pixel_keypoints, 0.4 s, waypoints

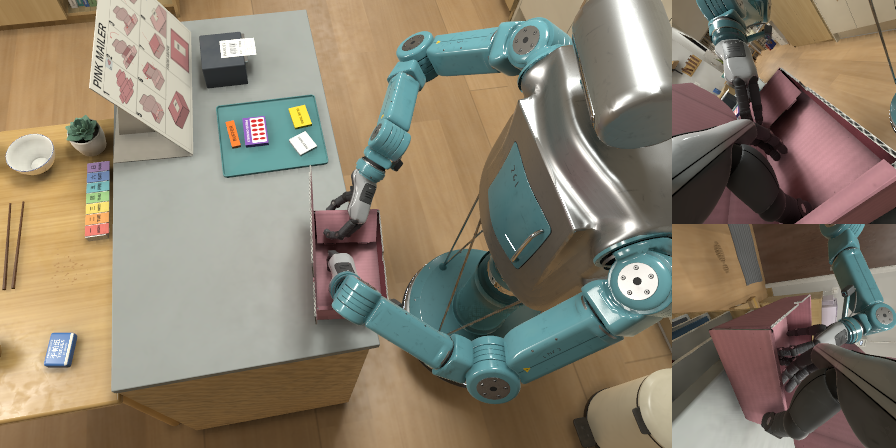R -9 -7 1159, -70 35 63, 5 90 -44, 42, tips 15 19 124, 21 76 126, 4 75 126. L 5 132 1132, -16 47 87, 15 88 -45, 70, tips 15 -5 124, 21 -90 125, 4 -89 125. Base. Camera 1907, 4 -45 -89

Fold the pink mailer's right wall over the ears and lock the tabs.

R523469515493485524495517527t500499500i501498500m500501500 L511557513505623507498563512t500499500i502494501m500500500 B500500500
